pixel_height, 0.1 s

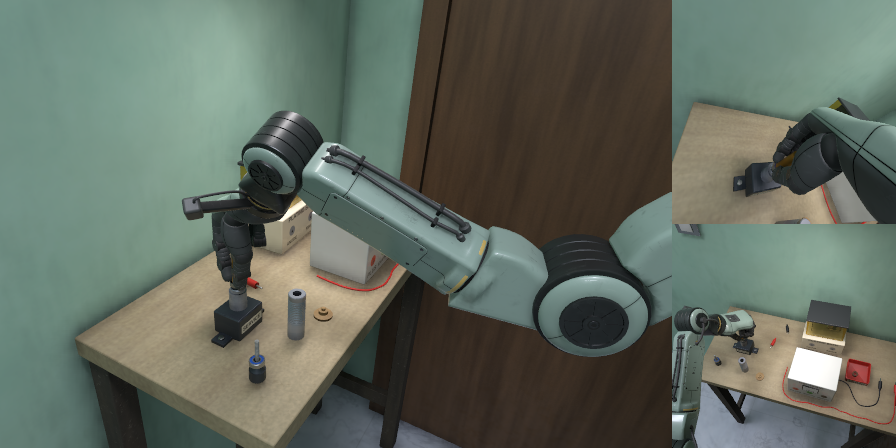R -124 384 577, -2 100 2, -46 -3 89, 3, tips 19 42 148, 30 64 149, 8 64 146, -13 52 68. Camera 484, 3 45 89, 100 -6 0

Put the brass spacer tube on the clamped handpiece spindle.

R237287076498500498497t502515496i499495498m500496501r500500500
